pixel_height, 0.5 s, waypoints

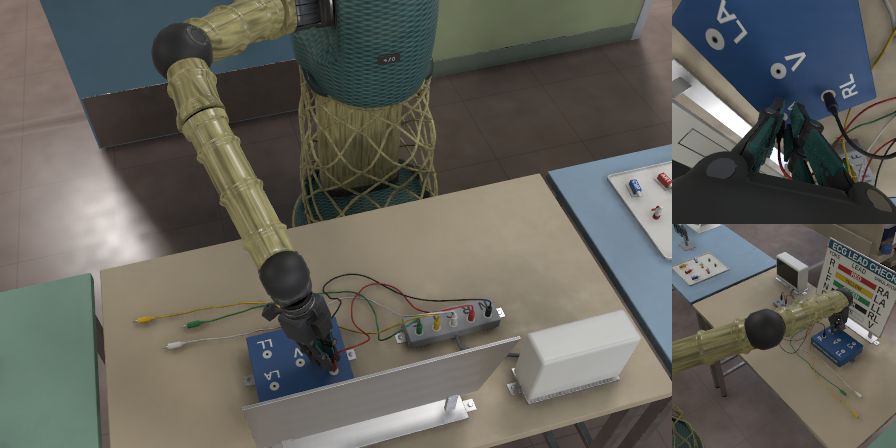R -54 1191 653, 26 95 -16, 57 -1 82, 11. Camera 1275, -2 77 64, 100 3 0

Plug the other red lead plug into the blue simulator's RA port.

R323357075500500500489
